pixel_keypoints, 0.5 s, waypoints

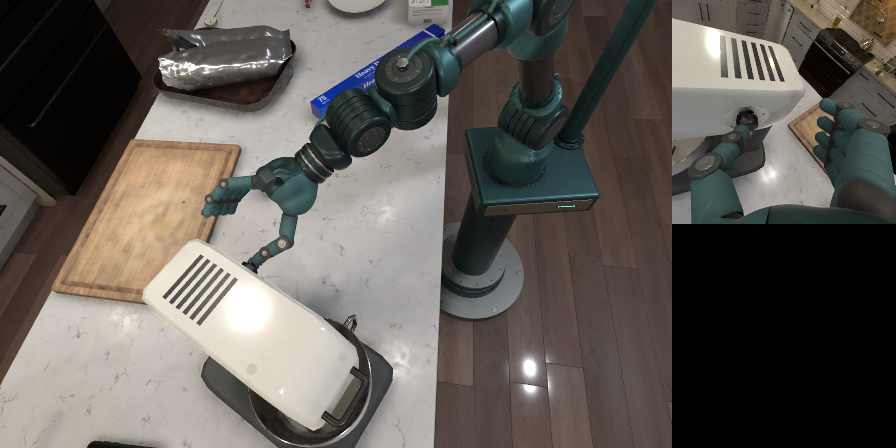R -150 10 651, -73 63 26, -62 -77 10, 82, tips 0 -53 145, 35 48 147, 12 48 147, -12 48 147, -35 47 147. Camera 1790, -10 -51 -85

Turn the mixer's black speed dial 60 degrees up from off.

R451430506416535507383472504t500505499i500500500m500501500r500501500l500501500
